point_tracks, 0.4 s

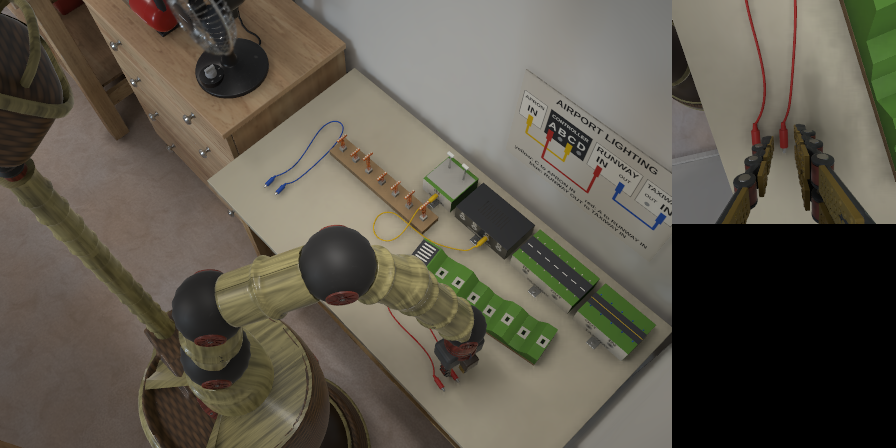R 263 318 1522, 8 46 89, 86 -49 18, 24. Base. Camera 1571, -8 -45 -89
0: (456.8, 349.5, 1.416)
1: (444.4, 370.5, 1.518)
2: (460.7, 360.1, 1.526)
base: (0.000, 0.000, 0.000)

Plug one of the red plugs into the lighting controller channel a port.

0: (453.2, 351.0, 1.449)
1: (441.4, 371.6, 1.551)
2: (457.5, 361.6, 1.559)
